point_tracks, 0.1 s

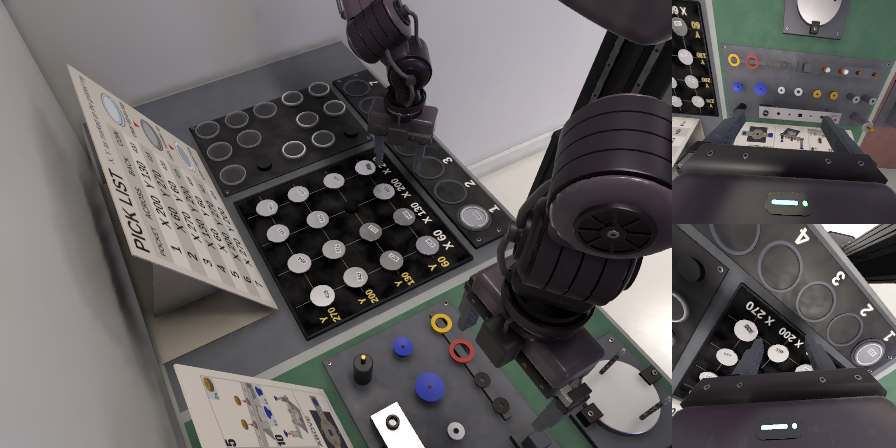R 115 -117 957, 2 62 79, 96 22 -20, 60. L 172 145 525, 2 62 79, 47 69 -55, 110. Base. Camera 742, -2 -62 -79
0: (402.5, 108.5, 0.862)
1: (376.3, 155.6, 0.965)
2: (418.5, 163.9, 0.949)
10: (537.4, 308.4, 0.430)
11: (548.2, 423.3, 0.489)
12: (464.5, 315.4, 0.561)
base: (0.000, 0.000, 0.000)

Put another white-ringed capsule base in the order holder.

0: (377.0, 97.6, 0.882)
1: (353.9, 144.8, 0.984)
2: (394.9, 152.7, 0.969)
10: (537.2, 308.5, 0.430)
11: (548.0, 423.4, 0.489)
12: (464.3, 315.6, 0.561)
